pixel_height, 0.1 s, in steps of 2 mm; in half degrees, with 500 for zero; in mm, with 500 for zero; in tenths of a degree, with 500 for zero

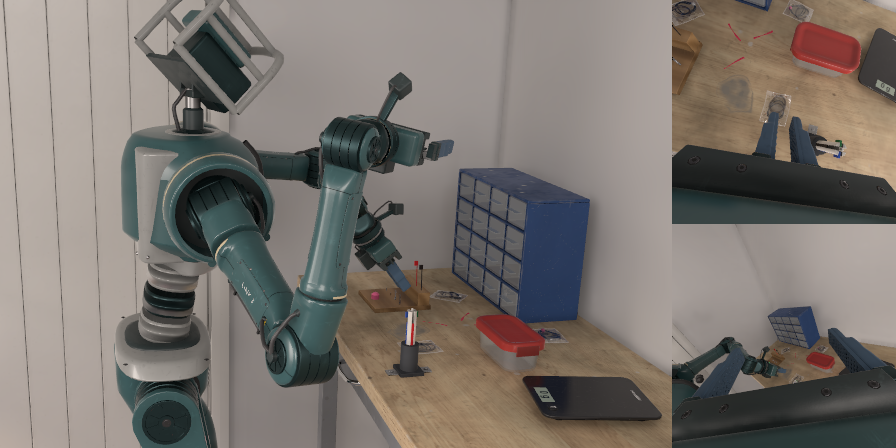R 118 175 1226, 45 7 89, 88 15 -46, 110. L 155 537 1617, 56 80 19, 31 0 -95, 16. Base. Camera 1576, 1 25 97, 100 -3 0

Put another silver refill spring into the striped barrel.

L397275517501494501500 B500500500
